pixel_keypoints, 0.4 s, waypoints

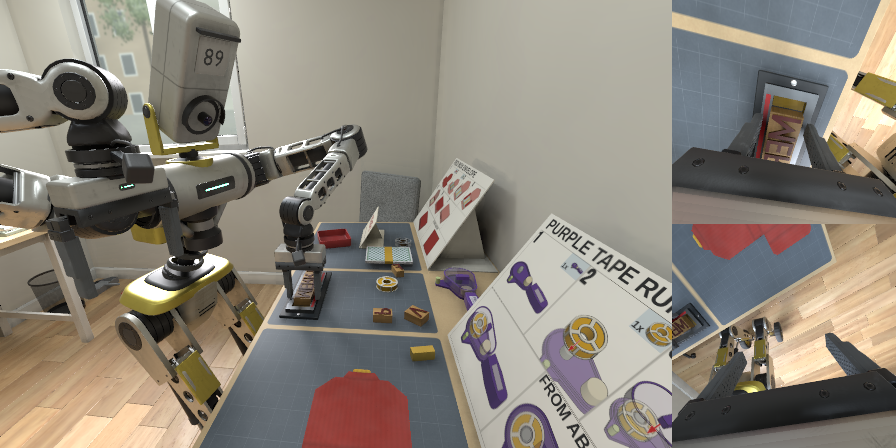R -263 54 408, 4 94 33, -40 32 -86, 110. L -79 168 756, 4 94 33, -99 -1 15, 58. Base. Camera 437, -4 -94 -33

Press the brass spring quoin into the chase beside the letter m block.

R276424500 L464518481452587482486588481
